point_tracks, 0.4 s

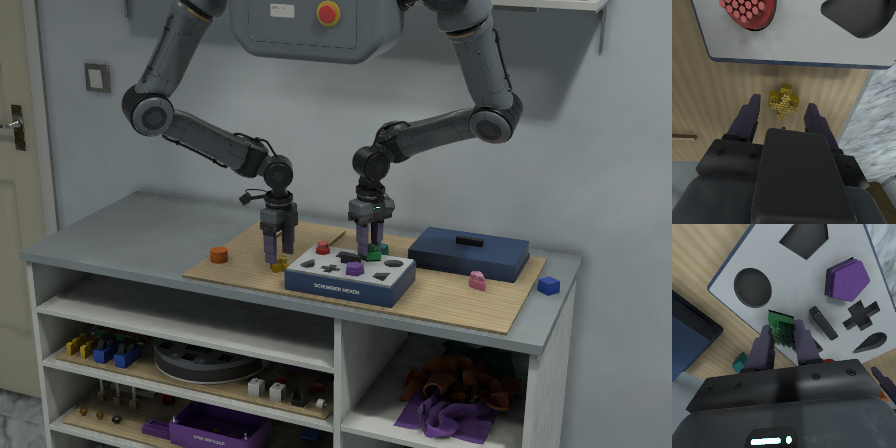R 80 57 2284, -1 94 34, -80 20 -56, 30. L -138 72 2349, -1 94 34, -51 29 -81, 64. Base. Camera 928, 1 -94 -34
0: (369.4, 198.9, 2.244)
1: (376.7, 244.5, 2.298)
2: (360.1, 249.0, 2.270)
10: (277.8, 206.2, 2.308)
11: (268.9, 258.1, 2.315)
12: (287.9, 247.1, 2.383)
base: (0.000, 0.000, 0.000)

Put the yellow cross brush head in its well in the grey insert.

0: (369.4, 200.6, 2.245)
1: (371.8, 247.5, 2.291)
2: (365.2, 249.3, 2.280)
10: (277.9, 212.7, 2.313)
11: (273.6, 261.8, 2.336)
12: (283.6, 255.9, 2.372)
